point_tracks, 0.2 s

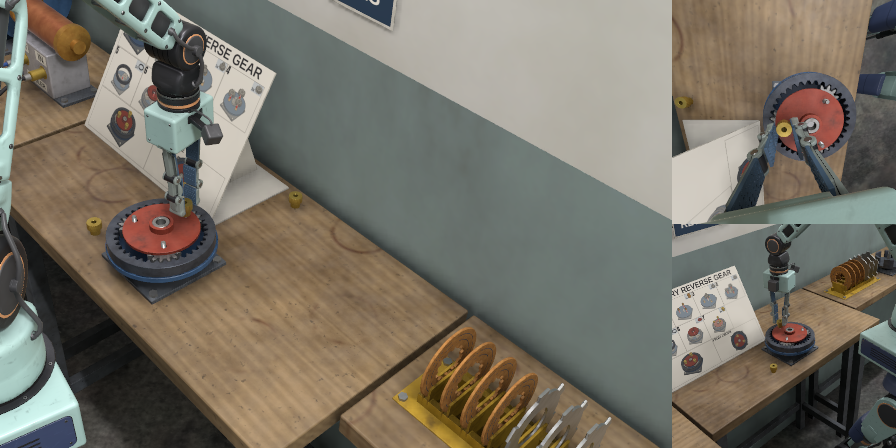R -249 -43 1312, -7 77 64, -51 52 -69, 25. Base. Camera 934, 7 -77 -64
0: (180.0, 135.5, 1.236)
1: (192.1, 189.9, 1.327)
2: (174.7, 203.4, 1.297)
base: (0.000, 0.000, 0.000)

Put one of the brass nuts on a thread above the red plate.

0: (179.4, 136.2, 1.236)
1: (198.7, 190.3, 1.329)
2: (168.0, 203.8, 1.296)
